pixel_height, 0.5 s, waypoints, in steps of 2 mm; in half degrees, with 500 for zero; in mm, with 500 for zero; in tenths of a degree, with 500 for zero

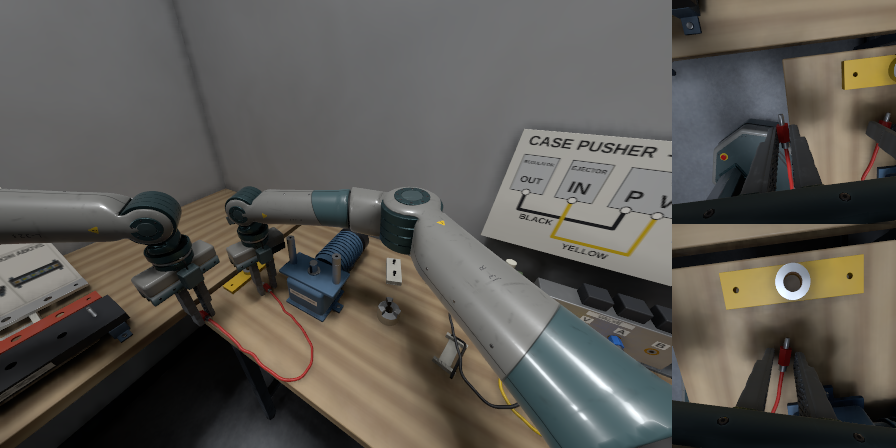R -194 497 431, 0 100 0, 72 0 69, 27. L -298 452 310, 0 100 -1, 49 1 87, 15. Base. Camera 1363, 0 55 83, 100 0 0

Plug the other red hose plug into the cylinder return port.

R266286432500499501473 L203314456501501500485 B500500501
